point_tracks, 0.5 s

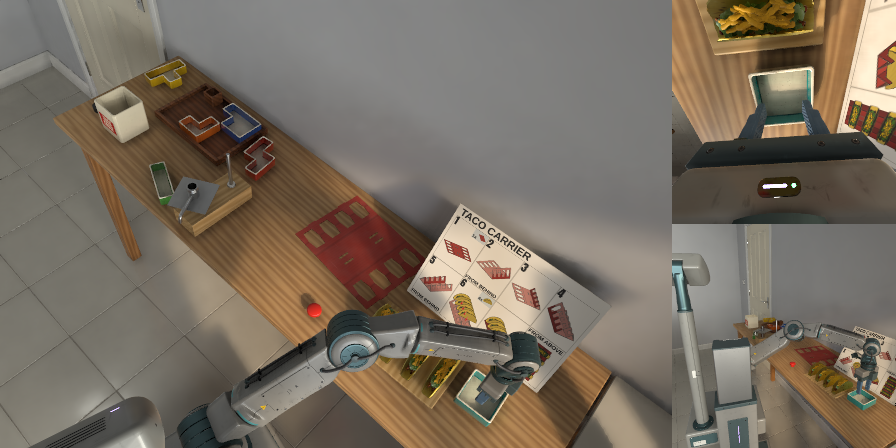R 362 396 1277, -8 59 81, 65 -58 49, 52. Base. Camera 1300, 7 -60 -80
0: (503.1, 370.4, 1.180)
1: (478.5, 399.7, 1.260)
2: (493.9, 377.8, 1.295)
base: (0.000, 0.000, 0.000)

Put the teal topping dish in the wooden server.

0: (496.8, 377.7, 1.215)
1: (473.5, 406.1, 1.294)
2: (488.4, 384.4, 1.329)
